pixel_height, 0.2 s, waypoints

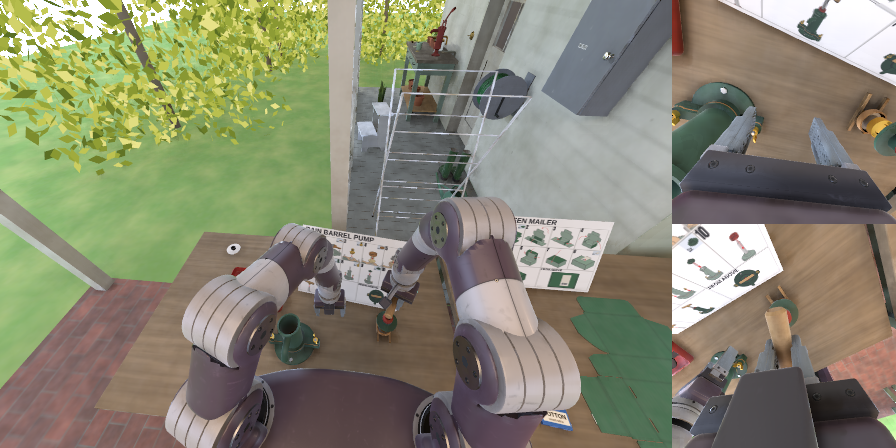R 183 722 352, 0 100 0, 87 0 -49, 23. L -20 836 372, 0 100 0, 100 0 -3, 75. Base. Camera 961, 0 72 69, 100 0 0

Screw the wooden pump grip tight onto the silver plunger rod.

R393301239501501500523 L329311125 B500500500
